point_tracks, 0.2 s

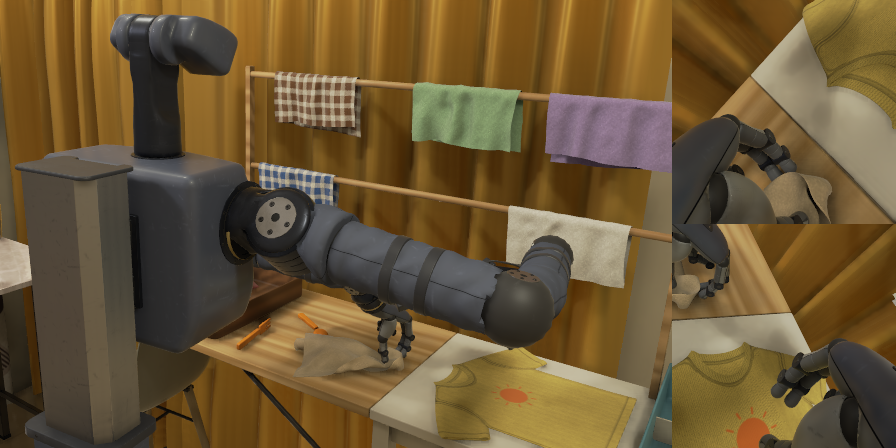R 320 212 1241, -4 96 28, -11 -28 95, 32, tips 15 24 124, 24 71 126, 6 70 125, -10 40 66, -22 39 60. L 123 277 1407, -4 96 28, -73 16 -66, 33, tips 15 -23 125, 23 -71 126, 6 -71 125, -10 -40 66, -21 -39 59. Base. Camera 680, 4 -96 -28
0: (511.9, 275.8, 1.208)
1: (509.7, 341.7, 1.217)
2: (499.8, 329.4, 1.266)
3: (0.015, 0.024, 0.124)
4: (0.024, 0.071, 0.126)
5: (0.006, 0.070, 0.125)
6: (-0.010, 0.040, 0.066)
7: (-0.022, 0.039, 0.060)
10: (396.0, 300.5, 1.373)
11: (383.9, 356.1, 1.389)
12: (400.6, 348.9, 1.424)
13: (0.015, -0.023, 0.125)
14: (0.023, -0.071, 0.126)
15: (0.006, -0.071, 0.125)
16: (-0.010, -0.040, 0.066)
17: (-0.021, -0.039, 0.059)
base: (0.000, 0.000, 0.000)

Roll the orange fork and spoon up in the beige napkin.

0: (510.9, 275.7, 1.210)
1: (508.7, 341.4, 1.218)
2: (498.9, 329.2, 1.268)
3: (0.015, 0.023, 0.124)
4: (0.024, 0.071, 0.125)
5: (0.006, 0.071, 0.125)
6: (-0.010, 0.040, 0.065)
10: (395.9, 301.1, 1.374)
11: (383.7, 356.7, 1.390)
12: (400.5, 349.5, 1.425)
13: (0.015, -0.023, 0.124)
14: (0.024, -0.070, 0.125)
15: (0.007, -0.071, 0.126)
16: (-0.010, -0.041, 0.065)
